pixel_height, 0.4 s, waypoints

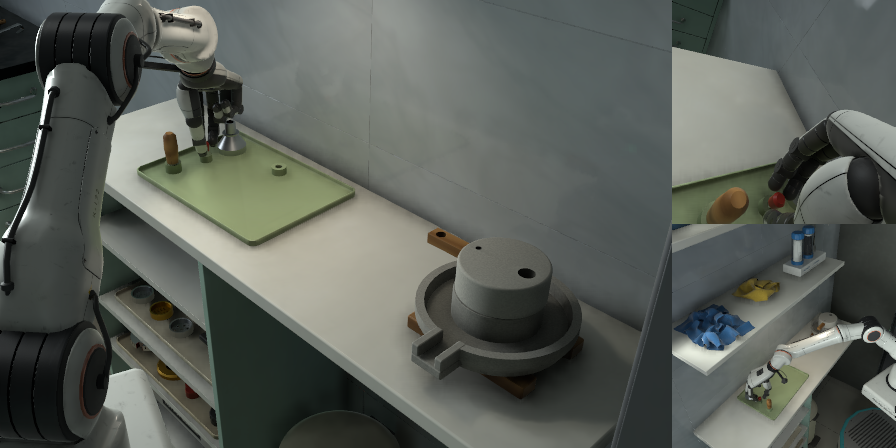R -260 680 1379, 0 100 -1, 5 1 100, 21, tips 21 45 176, 33 86 178, 9 87 178, -14 57 94, -30 56 85. Camera 728, 0 53 85, 100 0 0

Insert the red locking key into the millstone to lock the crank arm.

R203140048500500500489t500504500i500493500m500492500l499500500
